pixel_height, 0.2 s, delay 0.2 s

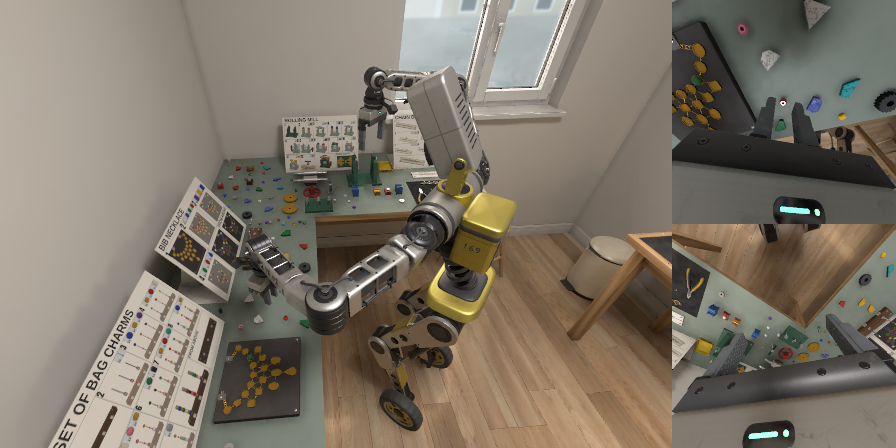R 123 462 1049, 0 100 0, -61 0 -79, 110. L -209 773 602, 0 100 -1, 42 0 91, 24. Base. Camera 877, -1 63 78, 100 1 0

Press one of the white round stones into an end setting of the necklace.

R370140415 L286269103500499500500 B500500500
